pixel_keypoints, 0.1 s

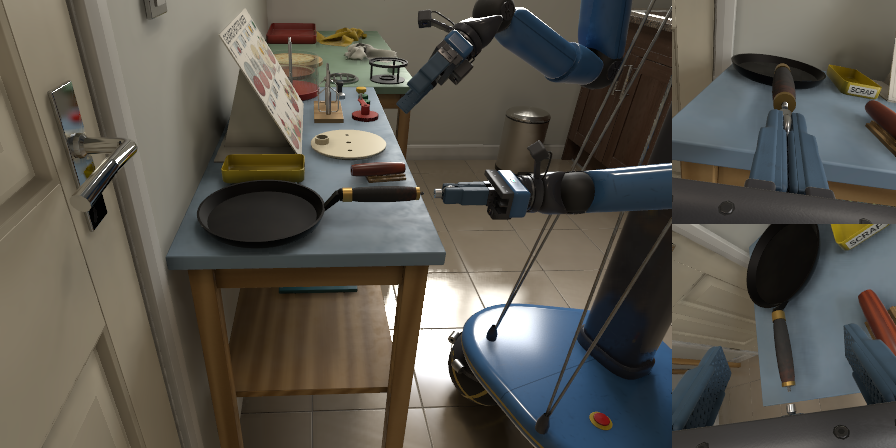R 137 -234 847, -70 71 -9, -5 7 100, 94. L 200 -53 819, -100 1 -4, -4 -52 85, 6. Base. Camera 418, 1 -86 -52

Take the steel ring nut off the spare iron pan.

L679452498610450495614458501 B500500500
